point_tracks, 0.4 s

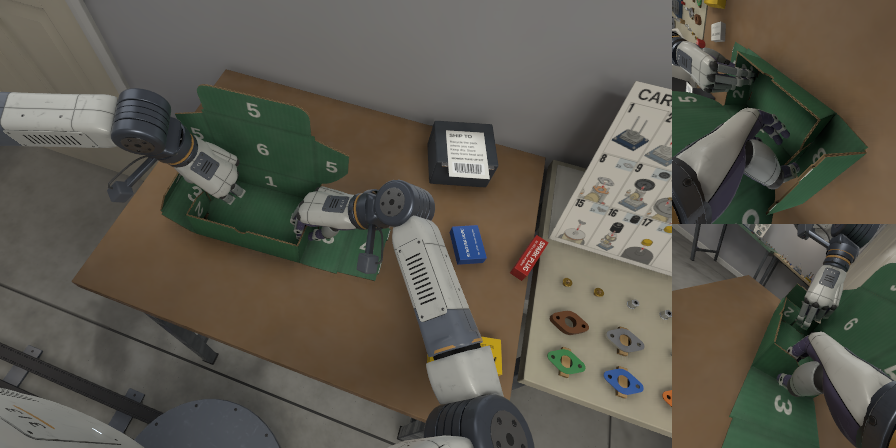R -50 23 777, -28 42 86, -90 -43 -8, 0, tips 11 43 123, 23 55 126, 8 55 126, -10 43 56, -22 42 50. L -231 -77 789, -21 -1 98, -84 -52 -19, 41, tips 16 -19 124, 23 -76 125, 5 -73 125, -10 -41 61, -22 -40 55. Camera 1513, 1 -49 -87
0: (324.7, 205.8, 0.673)
1: (313.1, 237.4, 0.778)
2: (303.4, 232.8, 0.776)
3: (0.011, 0.043, 0.123)
4: (0.023, 0.055, 0.126)
5: (0.008, 0.055, 0.126)
6: (-0.010, 0.043, 0.056)
7: (-0.022, 0.042, 0.050)
10: (207.1, 176.5, 0.671)
11: (198.4, 173.9, 0.783)
12: (226.9, 191.1, 0.794)
13: (0.016, -0.019, 0.124)
14: (0.023, -0.076, 0.125)
15: (0.005, -0.073, 0.125)
16: (-0.010, -0.041, 0.061)
17: (-0.022, -0.040, 0.055)

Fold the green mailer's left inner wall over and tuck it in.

0: (324.9, 209.4, 0.686)
1: (313.2, 242.0, 0.788)
2: (303.6, 237.6, 0.787)
3: (0.018, 0.070, 0.111)
4: (0.020, 0.040, 0.120)
5: (0.005, 0.042, 0.118)
6: (-0.011, 0.043, 0.056)
7: (-0.022, 0.042, 0.051)
10: (194.3, 156.5, 0.610)
11: (191.1, 161.6, 0.725)
12: (223.3, 179.9, 0.732)
13: (0.015, -0.018, 0.124)
14: (0.023, -0.076, 0.126)
15: (0.005, -0.075, 0.124)
16: (-0.010, -0.040, 0.066)
17: (-0.021, -0.039, 0.060)
